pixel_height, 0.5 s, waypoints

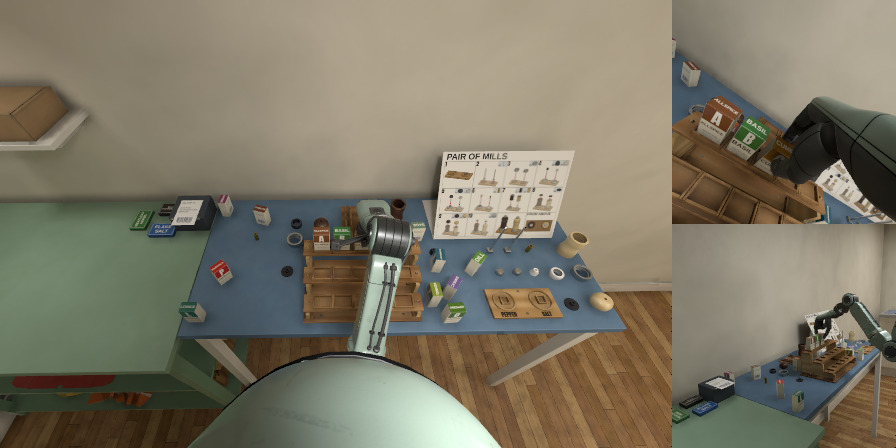R 77 635 492, 0 98 19, 0 -19 98, 15, tips 19 33 149, 20 80 151, 9 53 80, -13 50 71. Base. Head 5 50. Camera 837, 0 77 64, 100 0 0

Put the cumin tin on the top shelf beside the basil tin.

R363233202500500500508t500493500i499507500m499500502r500500502
